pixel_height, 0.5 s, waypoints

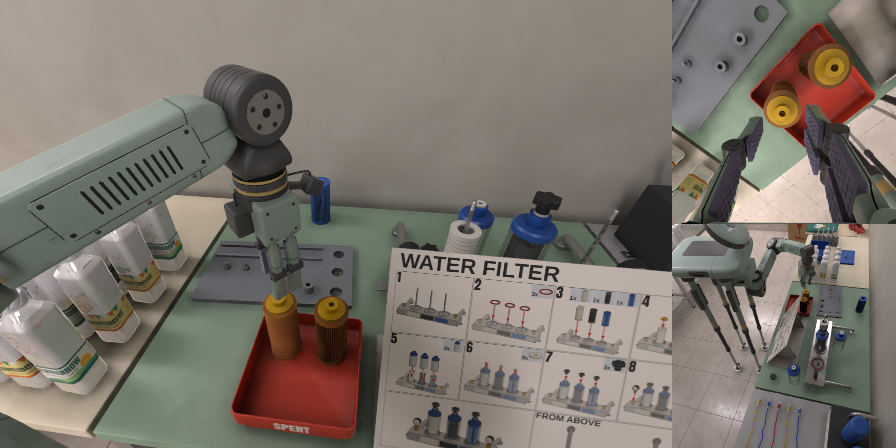R -88 344 330, 1 100 0, 62 0 -78, 44. Base. Camera 545, 0 61 79, 100 0 0

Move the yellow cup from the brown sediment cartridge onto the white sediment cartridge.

R277292155500501501500 B500500500
